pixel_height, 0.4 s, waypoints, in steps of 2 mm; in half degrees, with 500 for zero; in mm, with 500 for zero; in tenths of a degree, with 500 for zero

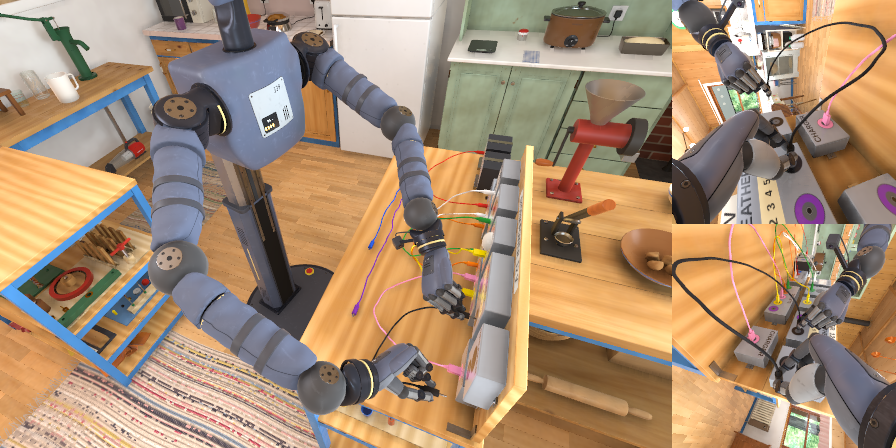R 120 656 232, 76 57 -31, 38 0 92, 2, tips 15 34 125, 16 57 126, 7 45 64, -11 43 56, -22 42 51. L 218 654 385, 67 60 -43, 54 1 84, 0, tips 21 -37 123, 16 -57 126, 7 -45 63, -10 -43 56, -22 -42 51. Base. Camera 1691, -5 70 71, 100 7 0

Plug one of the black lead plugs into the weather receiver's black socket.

R429388516500500500498t501510498i501490497m500500500r500500500l501500500 L466310517501498499500t496480492i504524489m500500500r500500500l500500500 B500500500
